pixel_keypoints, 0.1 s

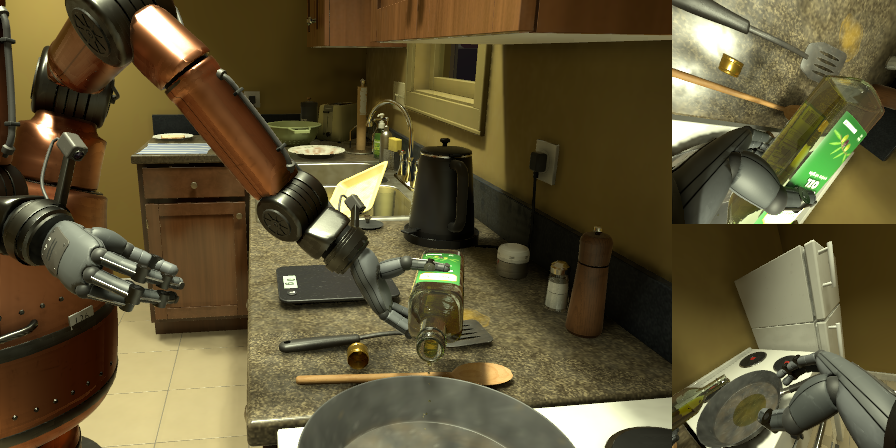R -160 52 537, 86 34 38, 30 26 -92, 41, tips 13 13 104, 20 66 105, 5 67 105, -8 34 55. L 130 90 715, 98 7 -20, 2 -97 -25, 55, tips 15 -5 104, 17 -72 105, 4 -72 105, -11 -72 102. Camera 434, 1 -96 -29

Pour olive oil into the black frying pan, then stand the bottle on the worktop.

R197516500330565496332595504t501499499i500500500m500499500r500500499 L509590498603568502600636491t502451484i500530493m501519496r500506500
